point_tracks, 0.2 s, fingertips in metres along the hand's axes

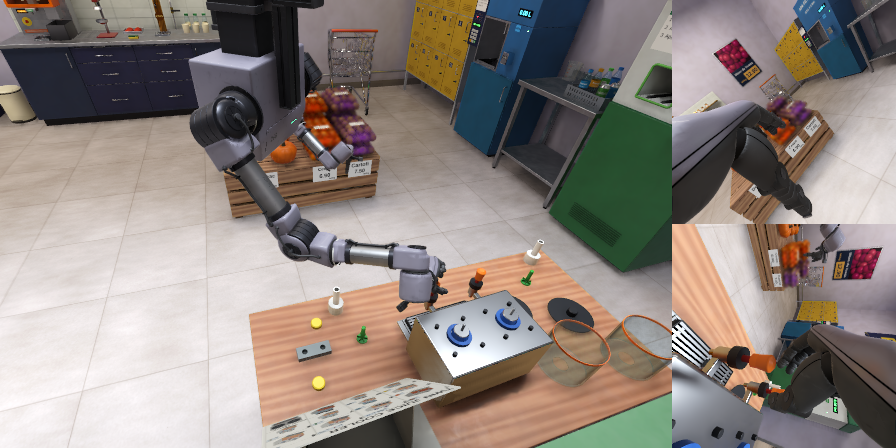R 306 175 988, 74 43 52, -16 -63 76, 37, tips 15 21 125, 23 73 126, 5 72 126, -11 40 66, -27 38 59. L 61 -304 1654, 2 47 88, -15 87 -46, 96, tips 15 12 123, 26 -105 124, 5 -106 125, -16 -106 122, -40 -102 103. Base. Camera 1038, 3 -77 -64
0: (413.8, 267.9, 0.925)
1: (443.1, 290.1, 0.966)
2: (435.5, 275.3, 1.009)
3 thumb: (0.015, 0.021, 0.125)
4 index: (0.023, 0.073, 0.126)
5 middle: (0.005, 0.072, 0.126)
6 ring: (-0.011, 0.040, 0.066)
7 little: (-0.027, 0.038, 0.059)
10: (347.6, 144.6, 1.548)
11: (345.8, 170.6, 1.627)
12: (348.8, 152.0, 1.681)
13 thumb: (0.015, 0.012, 0.123)
14 index: (0.026, -0.105, 0.124)
15 middle: (0.005, -0.106, 0.125)
16 ring: (-0.016, -0.106, 0.122)
17 little: (-0.040, -0.102, 0.103)
base: (0.000, 0.000, 0.000)

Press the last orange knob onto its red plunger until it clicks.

0: (413.4, 270.2, 0.930)
1: (442.5, 292.3, 0.970)
2: (435.0, 277.5, 1.013)
10: (347.6, 144.6, 1.549)
11: (345.8, 170.6, 1.628)
12: (348.8, 151.9, 1.681)
